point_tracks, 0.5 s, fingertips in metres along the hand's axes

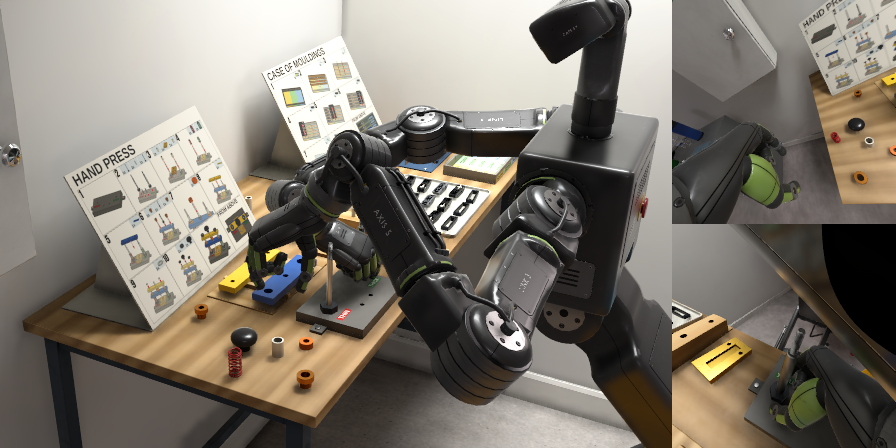R 44 88 1642, 12 65 75, 94 16 -29, 21, tips 15 22 124, 15 72 125, 6 43 74, -10 40 66, -21 39 60. L -77 80 1208, -2 90 44, 99 6 -8, 26, tips 15 -18 124, 15 -75 125, 6 -43 74, -10 -40 66, -22 -39 60. Base. Camera 828, 2 -90 -43
0: (351.5, 229.1, 1.552)
1: (348.0, 268.1, 1.648)
2: (368.5, 271.9, 1.636)
3 thumb: (0.015, 0.022, 0.124)
4 index: (0.015, 0.072, 0.125)
5 middle: (0.006, 0.043, 0.074)
6 ring: (-0.010, 0.040, 0.066)
7 little: (-0.021, 0.039, 0.060)
10: (278.2, 202.5, 1.155)
11: (295.6, 282.3, 1.207)
12: (262.7, 280.0, 1.210)
13 thumb: (0.015, -0.018, 0.124)
14 index: (0.015, -0.075, 0.125)
15 middle: (0.006, -0.043, 0.074)
16 ring: (-0.010, -0.040, 0.066)
17 little: (-0.022, -0.039, 0.060)
base: (0.000, 0.000, 0.000)

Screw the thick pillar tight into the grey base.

0: (345.0, 228.3, 1.556)
1: (350.6, 268.0, 1.650)
2: (364.8, 272.7, 1.635)
3 thumb: (0.015, 0.029, 0.124)
4 index: (0.015, 0.065, 0.125)
5 middle: (0.006, 0.043, 0.075)
10: (278.3, 202.5, 1.155)
11: (295.6, 282.2, 1.207)
12: (262.7, 280.0, 1.210)
13 thumb: (0.015, -0.018, 0.125)
14 index: (0.015, -0.076, 0.125)
15 middle: (0.006, -0.043, 0.075)
